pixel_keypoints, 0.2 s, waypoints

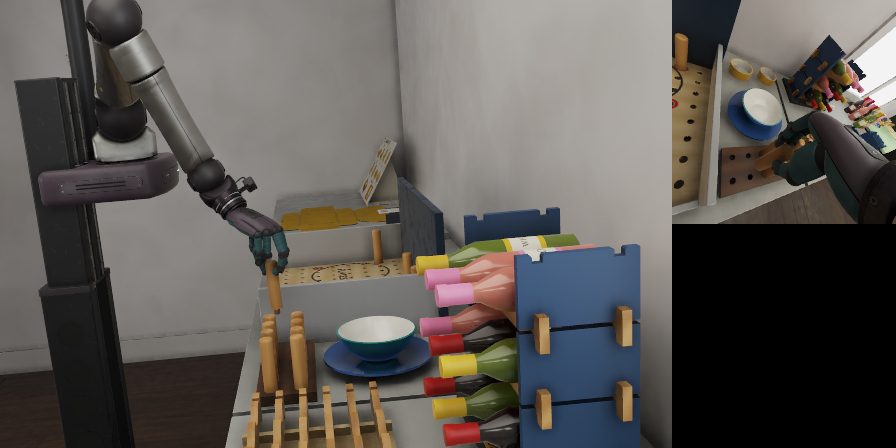R -131 90 1455, 17 98 14, 84 -7 -54, 17, tips 15 29 124, 24 61 125, 6 62 125, -9 40 58, -21 40 53. Base. Camera 556, -8 -98 -19

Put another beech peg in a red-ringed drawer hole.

R438442526443526523453525530t502514496i499494498m501493498r500501499l500500499 B500500500
